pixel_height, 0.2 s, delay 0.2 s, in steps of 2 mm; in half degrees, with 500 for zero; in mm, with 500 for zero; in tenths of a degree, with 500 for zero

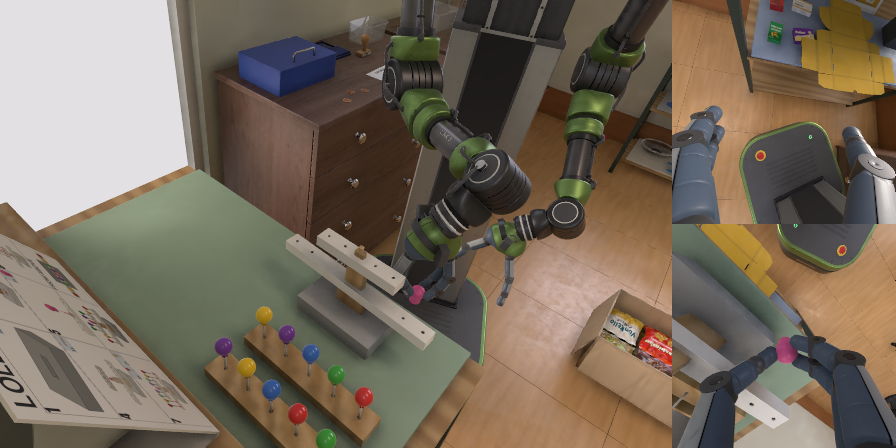R 201 581 524, 0 100 -1, 98 0 18, 12, tips 0 -15 144, 12 15 146, -12 15 146. L 403 750 721, -45 83 -32, -76 -16 63, 126, tips 0 75 145, 12 -74 147, -12 -74 147. Base. Camera 1455, 7 65 76, 99 -10 0

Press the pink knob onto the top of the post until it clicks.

R395240477501489500488t500532480i500470485m500472485 L474278353 B500500500
